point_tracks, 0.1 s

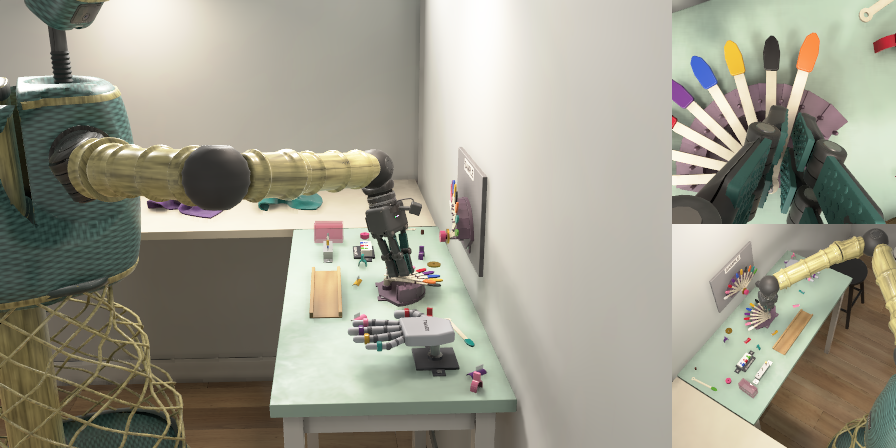R 144 99 1676, 26 96 11, -60 25 -76, 7. Camera 677, -2 -95 -31
0: (385.5, 215.8, 1.662)
1: (402.3, 265.3, 1.686)
2: (395.7, 268.9, 1.666)

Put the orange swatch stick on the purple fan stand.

0: (386.6, 216.6, 1.660)
1: (402.0, 266.4, 1.686)
2: (396.0, 269.7, 1.667)
